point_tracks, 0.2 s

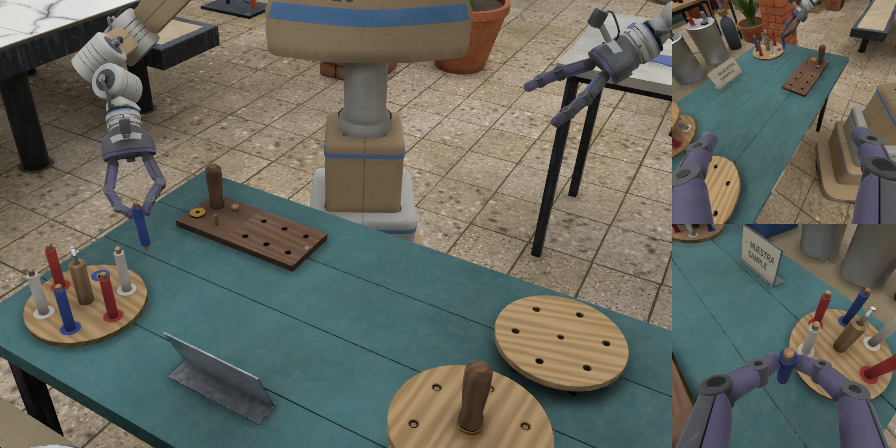R -341 -26 1182, 23 95 -22, -95 17 -24, 10, tips 0 -10 145, 0 16 146. L 337 -198 1099, -83 50 27, -4 -52 85, 126, tips 0 75 146, 0 -74 147. Base. Camera 776, 0 -82 -57
0: (126.9, 143.8, 1.208)
1: (146.8, 206.3, 1.186)
2: (129.2, 209.2, 1.179)
3: (0.000, -0.010, 0.145)
4: (0.000, 0.016, 0.146)
10: (614.0, 58.3, 1.067)
11: (531.4, 84.3, 1.161)
12: (558.8, 118.0, 1.037)
13: (0.000, 0.075, 0.146)
14: (0.000, -0.074, 0.147)
base: (0.000, 0.000, 0.000)

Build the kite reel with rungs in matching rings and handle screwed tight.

0: (107.3, 150.2, 1.197)
1: (116.0, 215.4, 1.169)
2: (104.0, 216.4, 1.167)
3: (0.000, 0.010, 0.134)
4: (0.000, -0.017, 0.128)
10: (613.9, 58.3, 1.067)
11: (531.3, 84.3, 1.161)
12: (558.7, 118.0, 1.036)
